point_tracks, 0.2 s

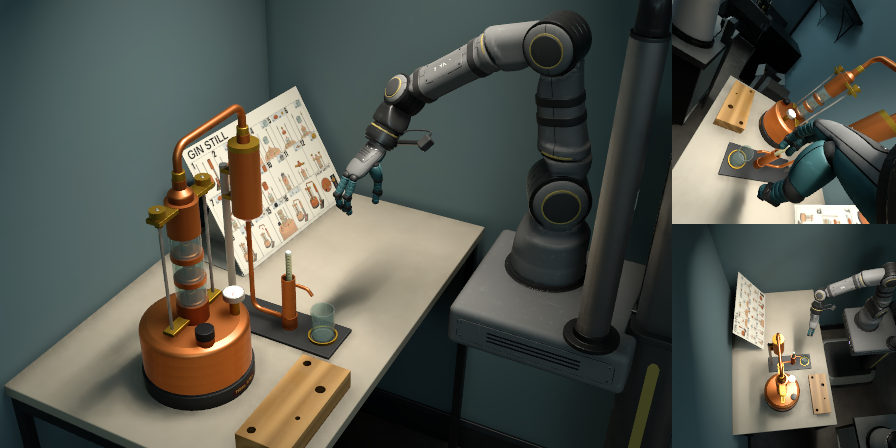R 48 -38 1633, 1 85 52, -83 29 -47, 51, tips 12 8 105, 18 71 105, 3 71 105. Base. Camera 1841, 0 -85 -53
0: (361.0, 144.7, 1.570)
1: (375.8, 197.2, 1.649)
2: (344.9, 207.9, 1.616)
3: (0.012, 0.008, 0.105)
4: (0.018, 0.071, 0.105)
5: (0.003, 0.071, 0.105)
base: (0.000, 0.000, 0.000)

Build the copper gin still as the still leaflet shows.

done
